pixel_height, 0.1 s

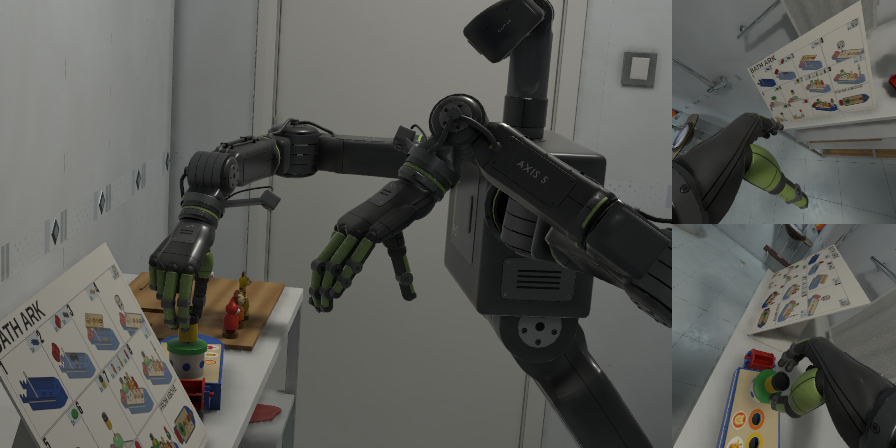R -187 483 1572, 0 100 0, -30 0 -95, 42, tips 15 18 125, 24 76 125, 7 75 125, -10 40 64, -21 39 59. L 54 346 1253, 1 100 0, 91 0 42, 96, tips 15 12 123, 21 -106 124, 4 -106 125, -13 -107 122, -28 -104 102. Base. Camera 613, 1 21 98, 100 -6 0

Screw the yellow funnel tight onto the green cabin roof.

R188315130499459500499t500500500i500501500m500500500r500500502l500500500 L363293268 B500500500
